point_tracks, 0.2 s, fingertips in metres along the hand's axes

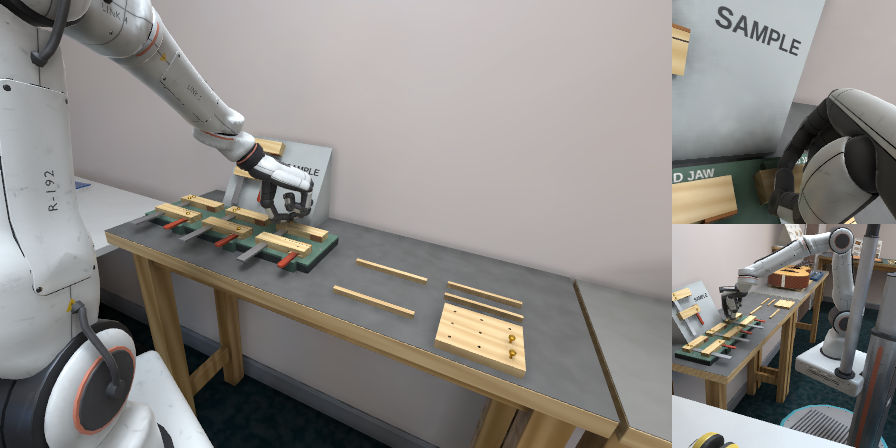R -115 -3 823, 2 89 46, 90 -21 37, 0, tips 24 57 153, 27 73 155, 9 62 93, -14 59 82, -31 59 75. Base. Camera 392, 6 -91 -42
0: (285.6, 176.8, 0.768)
1: (286.0, 222.6, 0.820)
2: (293.5, 221.0, 0.827)
3 thumb: (0.024, 0.057, 0.153)
4 index: (0.027, 0.073, 0.155)
5 middle: (0.009, 0.062, 0.093)
6 ring: (-0.014, 0.059, 0.082)
7 little: (-0.031, 0.059, 0.075)
base: (0.000, 0.000, 0.000)

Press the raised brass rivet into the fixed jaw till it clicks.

0: (285.6, 181.8, 0.772)
1: (286.0, 227.2, 0.823)
2: (293.5, 225.5, 0.831)
3 thumb: (0.025, 0.065, 0.150)
4 index: (0.028, 0.066, 0.152)
5 middle: (0.009, 0.063, 0.090)
6 ring: (-0.015, 0.060, 0.080)
7 little: (-0.031, 0.059, 0.073)
